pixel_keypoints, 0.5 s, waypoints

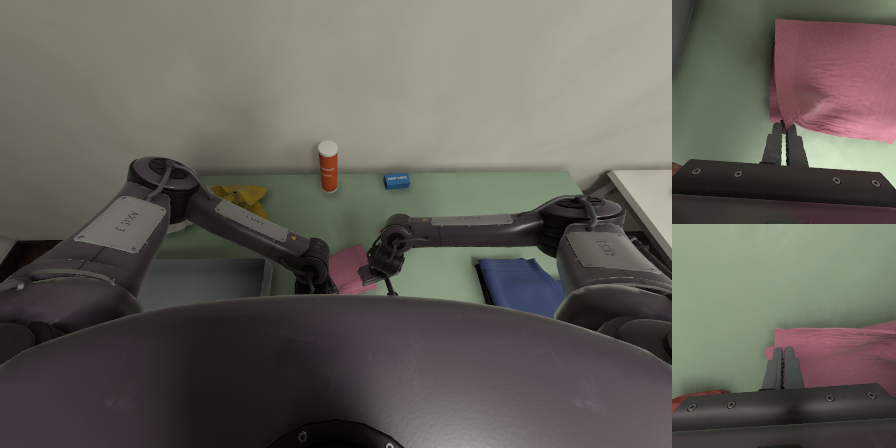R 122 179 725, 0 47 89, -95 29 -15, 2. L -50 238 681, 0 47 88, 89 -41 21, 5. Base. Head 0 62. Camera 782, 0 -47 -88

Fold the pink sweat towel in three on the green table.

R542575539545586535527592531 L480603500487611502478619499 B500500500
